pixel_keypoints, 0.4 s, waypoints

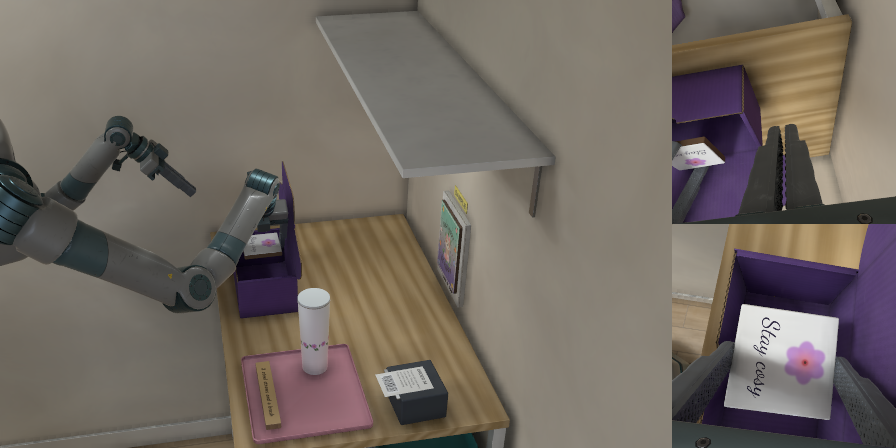R -201 54 2238, -8 57 82, 98 -10 17, 100. L -410 -95 2337, 65 58 50, -18 -52 84, 4. Base. Camera 2200, 0 -86 -51

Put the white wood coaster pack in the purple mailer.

R427530519406569519447563518 L323409500354444501355452498 B500500500
